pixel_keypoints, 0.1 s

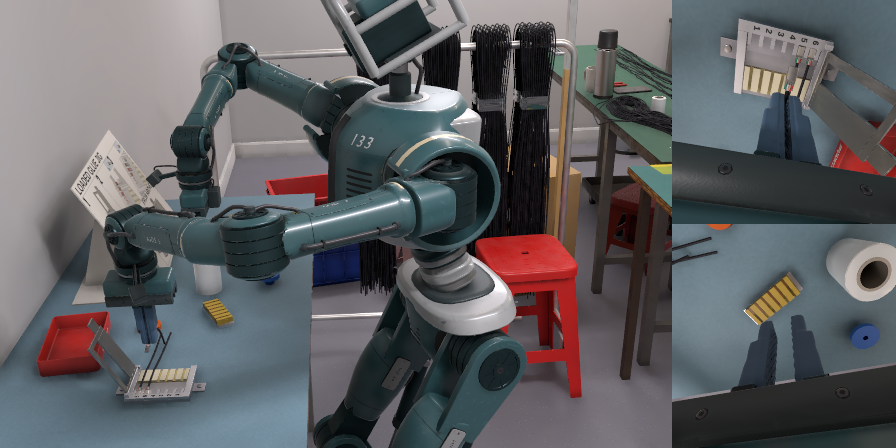R -269 36 1628, 4 92 38, -1 -38 92, 15. L -320 190 1393, 5 89 45, -100 5 1, 2. Base. Camera 1598, -4 -92 -39

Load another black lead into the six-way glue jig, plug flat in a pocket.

R371433532373519533381510531 L308611514313698514322698514 B500500500
